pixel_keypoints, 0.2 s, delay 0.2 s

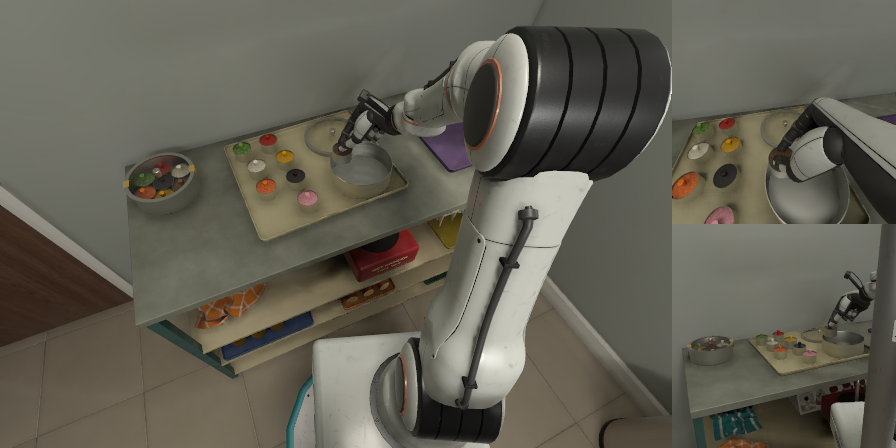R 21 -223 864, -57 44 69, 7 -82 57, 0, tips 22 52 176, 23 80 178, 10 64 89, -14 61 80, -31 59 73. Camera 716, 0 -57 -82

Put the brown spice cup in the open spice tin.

R533351537t501510497i501490497m500500500r500500500l501500500
